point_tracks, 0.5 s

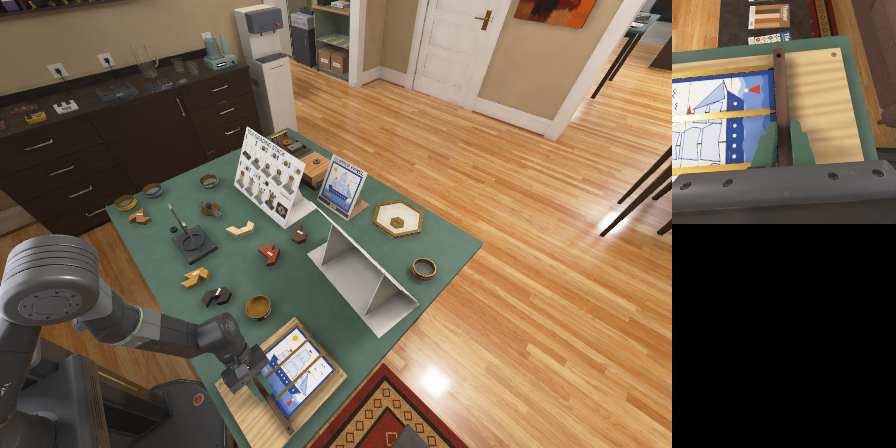R -195 458 760, 42 86 29, -72 51 -46, 15. Base. Camera 1728, -1 -68 -73
0: (240.1, 360.2, 0.725)
1: (268.5, 386.7, 0.768)
2: (257.8, 396.9, 0.752)
base: (0.000, 0.000, 0.000)

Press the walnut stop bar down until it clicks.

0: (240.2, 360.0, 0.726)
1: (270.5, 384.8, 0.772)
2: (255.8, 398.6, 0.750)
